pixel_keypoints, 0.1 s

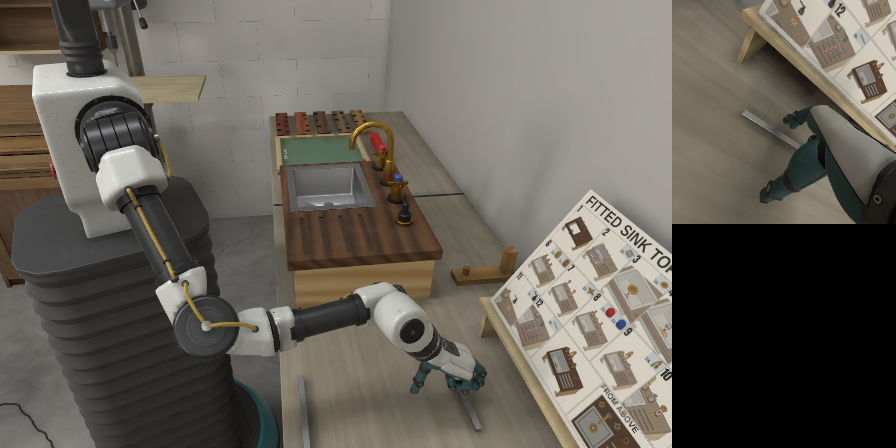R 209 309 908, -1 85 53, 99 -7 12, 96, tips 15 -11 123, 24 105 125, 7 105 125, -10 41 66, -21 39 60. Base. Camera 786, 1 -84 -54

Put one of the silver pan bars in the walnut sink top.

R624663495585736496643726496t500500501i500500500m499500500r500501499l499500499 B500500500
